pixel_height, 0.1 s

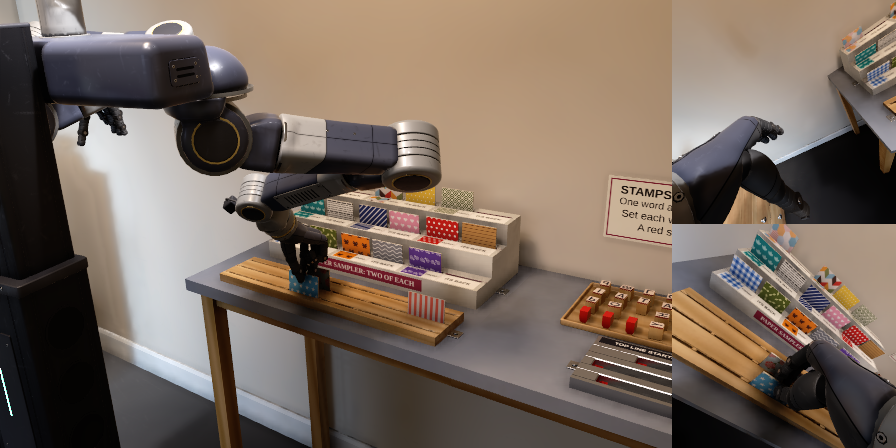R -92 530 1202, 4 100 5, 60 -6 80, 0, tips 15 40 125, 24 54 126, 6 54 125, -10 40 65, -22 39 59. L -537 269 1431, 0 100 0, -48 0 -88, 96, tips 15 12 123, 21 -106 124, 4 -106 125, -13 -107 122, -28 -104 102. Base. Camera 589, -2 33 94, 100 5 0

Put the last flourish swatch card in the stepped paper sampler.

R302269069t500505498i499498499m500499499r500500497l501500498 L101134320500500500500
